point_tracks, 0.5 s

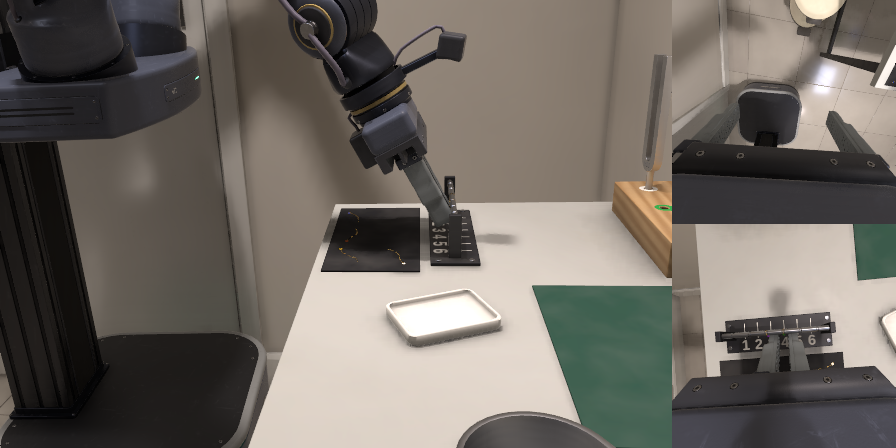R 109 -15 684, 50 83 26, -12 36 -93, 11. L 1 -302 978, 5 93 36, -5 36 -93, 110. Camera 269, -5 -93 -35
0: (383.9, 108.4, 0.653)
1: (438.7, 203.5, 0.698)
2: (439.5, 213.5, 0.669)
10: (331.9, -66.5, 0.935)
11: (333.8, 24.2, 0.917)
12: (337.8, 18.1, 1.038)

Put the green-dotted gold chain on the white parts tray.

0: (385.0, 109.5, 0.653)
1: (439.9, 206.2, 0.693)
2: (440.5, 212.7, 0.674)
10: (331.8, -66.5, 0.935)
11: (333.8, 24.2, 0.917)
12: (337.8, 18.1, 1.038)
